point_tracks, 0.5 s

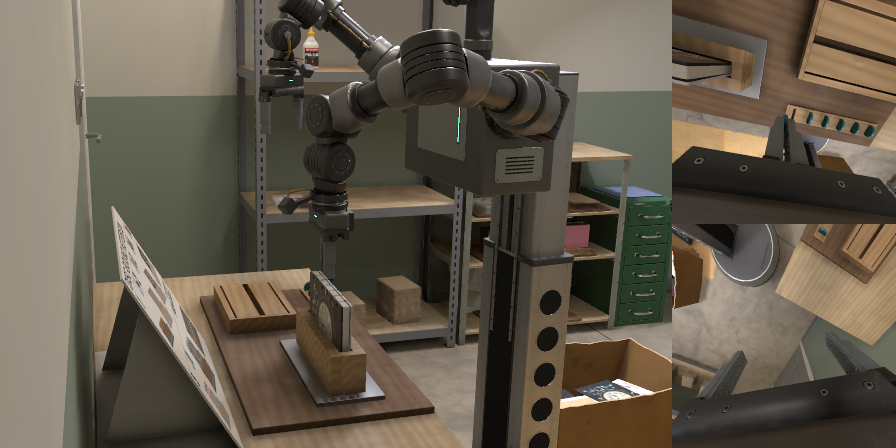R -125 -226 1922, -2 97 24, -54 19 -82, 110. L -15 88 1536, -2 97 24, -28 -23 93, 4. Base. Camera 578, 1 -97 -24
0: (281.1, 73.2, 1.893)
1: (297.3, 123.0, 1.975)
2: (263.9, 128.4, 1.869)
10: (327.6, 207.2, 1.507)
11: (325.0, 268.4, 1.547)
12: (328.5, 272.1, 1.525)
base: (0.000, 0.000, 0.000)

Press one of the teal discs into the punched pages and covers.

0: (281.1, 73.2, 1.893)
1: (297.2, 123.0, 1.975)
2: (263.8, 128.4, 1.869)
10: (321.5, 177.8, 1.402)
11: (319.3, 244.6, 1.440)
12: (322.4, 247.6, 1.422)
